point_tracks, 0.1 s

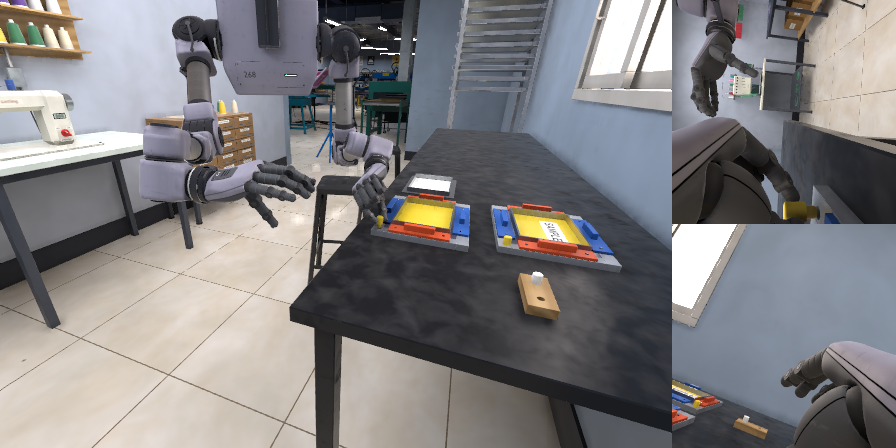R -85 -36 579, 77 55 33, 63 -55 -55, 96, tips 15 -12 123, 26 105 124, 5 106 125, -16 106 122, -40 102 103. L 103 -17 763, 37 87 -32, 74 -7 66, 3, tips 15 -32 124, 21 -58 126, 5 -44 65, -12 -42 58, -28 -39 52. Base. Camera 1132, 2 -92 -40
0: (230.5, 163.0, 0.540)
1: (271.8, 220.9, 0.611)
2: (306.9, 183.4, 0.548)
3: (0.015, -0.012, 0.123)
4: (0.026, 0.105, 0.124)
5: (0.005, 0.106, 0.125)
6: (-0.016, 0.106, 0.122)
7: (-0.040, 0.102, 0.103)
10: (358.4, 174.4, 0.802)
11: (381.1, 215.5, 0.771)
12: (374.6, 216.0, 0.755)
13: (0.015, -0.032, 0.124)
14: (0.021, -0.058, 0.126)
15: (0.005, -0.044, 0.065)
16: (-0.012, -0.042, 0.058)
17: (-0.028, -0.039, 0.052)
base: (0.000, 0.000, 0.000)

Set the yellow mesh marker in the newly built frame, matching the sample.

10: (358.4, 175.6, 0.803)
11: (380.5, 216.7, 0.771)
12: (375.0, 217.1, 0.758)
13: (0.017, -0.039, 0.122)
14: (0.020, -0.052, 0.123)
15: (0.005, -0.044, 0.066)
17: (-0.027, -0.040, 0.052)
